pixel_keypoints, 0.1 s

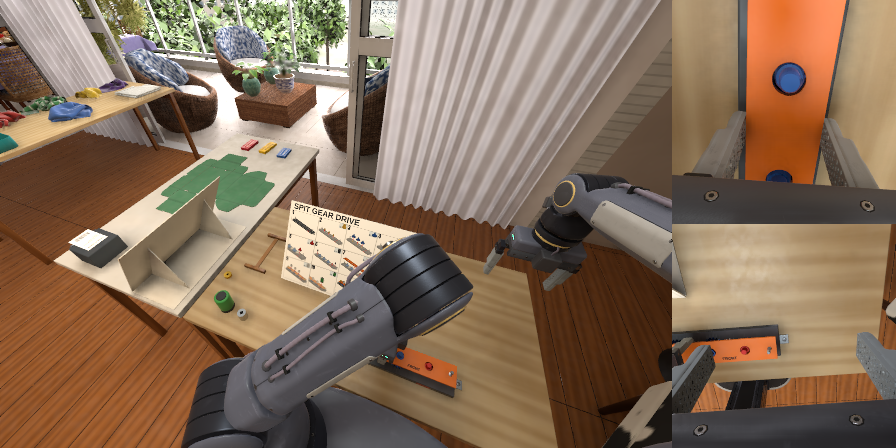R 401 114 558, 0 71 71, 94 25 -25, 110. L 138 357 724, 0 70 71, 36 -66 66, 56. Base. Camera 1597, 0 -71 -71

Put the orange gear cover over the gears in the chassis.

R712522500648563500713589500 L552658502549668497544701507 B500500500
